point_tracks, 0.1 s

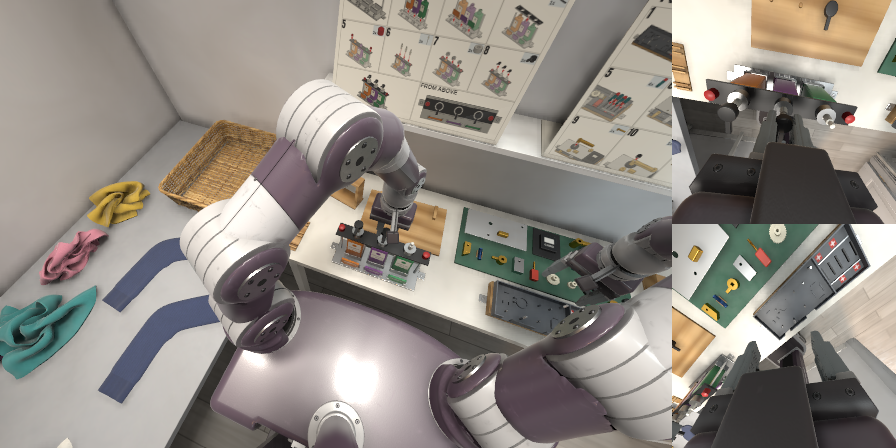R 524 139 618, 0 50 86, 59 70 -40, 74. L 132 20 714, 0 50 86, 93 31 -19, 23. Base. Camera 819, 0 -51 -86
0: (611.9, 264.6, 0.514)
1: (546.6, 268.5, 0.637)
2: (585.1, 300.9, 0.599)
10: (393.5, 204.8, 0.610)
11: (393.1, 233.1, 0.710)
12: (377.4, 228.0, 0.718)
base: (0.000, 0.000, 0.000)

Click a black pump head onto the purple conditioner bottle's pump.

0: (612.0, 264.5, 0.514)
1: (546.6, 268.4, 0.637)
2: (585.2, 300.8, 0.599)
10: (392.8, 206.4, 0.616)
11: (390.4, 233.7, 0.716)
12: (378.8, 229.9, 0.722)
